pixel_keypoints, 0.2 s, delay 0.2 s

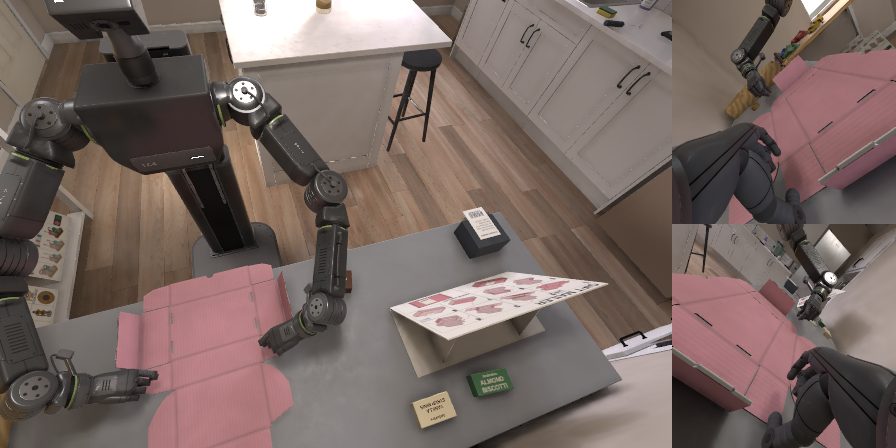R -462 375 716, 7 51 86, 97 -22 5, 29, tips 13 11 90, 13 67 91, 5 37 62, -8 34 56, -18 33 50. L -148 304 786, -20 58 79, 90 -20 38, 29, tips 13 -11 91, 13 -67 92, 5 -37 63, -8 -34 55, -18 -33 50. Base. Camera 1689, 7 -55 -84

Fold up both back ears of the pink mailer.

R277728527303737523319731523t500500499i499500500m500500499r500500500l500500500 L447653525451669519437677524t500500499i500500500m501500500r500500501l500500500
